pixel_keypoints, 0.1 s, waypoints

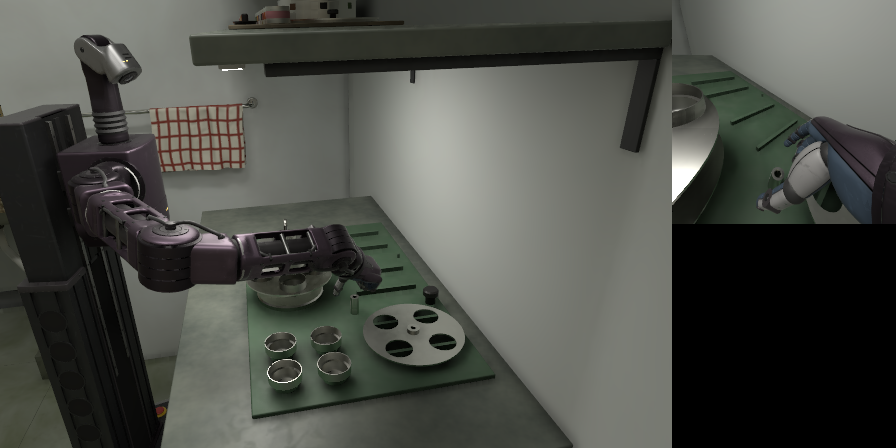R 37 129 963, -21 68 70, 85 -23 48, 45, tips 13 0 105, 12 79 105, 6 36 62, -8 34 54, -18 33 48. Base. Camera 1424, -3 -92 -39

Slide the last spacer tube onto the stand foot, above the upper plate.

R533543502503605501531590504t501499500i500500500m500500499r500500501l500499501 B500500500
